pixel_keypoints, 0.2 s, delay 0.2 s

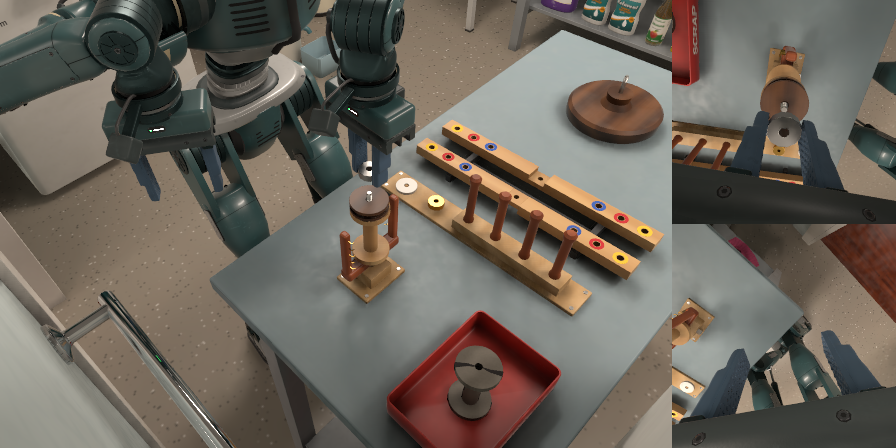R -187 -49 681, 7 66 75, -99 15 -4, 68. L 44 -72 722, 6 66 75, -64 -55 53, 29. Base. Camera 736, -6 -66 -75

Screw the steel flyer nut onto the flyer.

R315323498381433499310448498 L531304502523408496541428507
